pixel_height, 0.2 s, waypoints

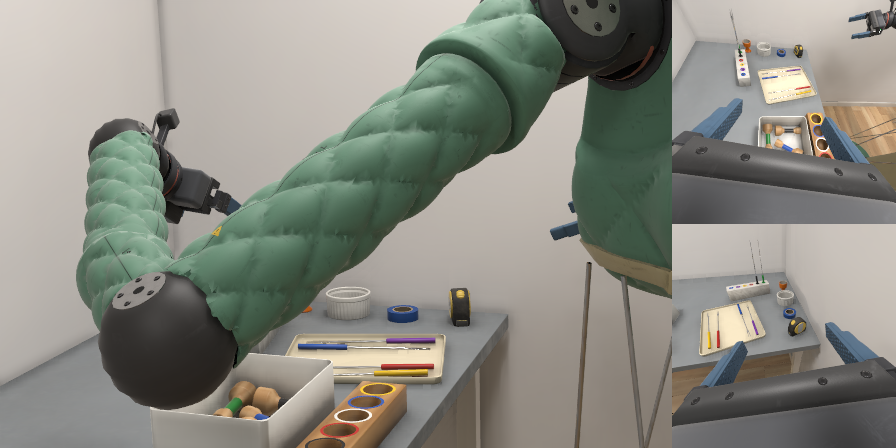R 393 402 1937, -80 36 49, 44 -21 87, 110. L -187 294 1549, 41 53 74, 85 7 -52, 110. Camera 634, -1 20 98, 100 4 0

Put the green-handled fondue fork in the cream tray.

L210212340500500500492
